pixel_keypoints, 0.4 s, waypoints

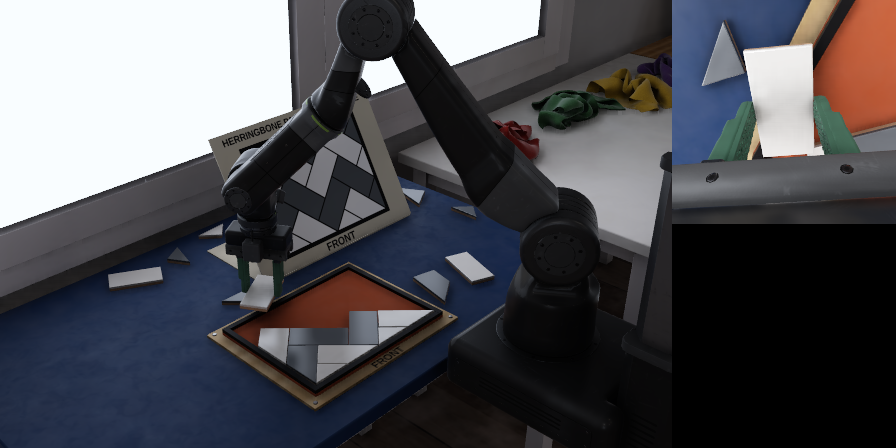R -134 113 1572, 1 88 48, 97 11 -22, 50. Base. Camera 903, -1 -88 -47

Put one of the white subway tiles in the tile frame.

R478517493462603490497605496 B500500500
